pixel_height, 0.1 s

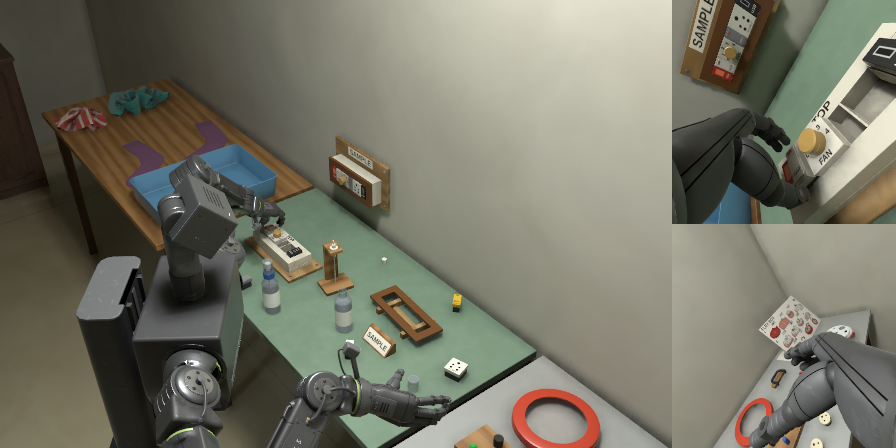R 116 972 918, 59 37 72, 75 9 -66, 81, tips 13 -10 103, 18 89 104, 3 90 105, -11 90 102, -24 88 86. L -256 1300 1929, -12 94 31, -82 8 -56, 49, tips 12 -8 105, 19 -69 105, 5 -70 106, -9 -34 53, -18 -33 48. Base. Camera 1378, -2 56 83, 100 4 0

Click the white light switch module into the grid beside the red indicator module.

R421387406 L270224087497500496478t500488500i500512500m500512500r500500502l501500502 B500500500
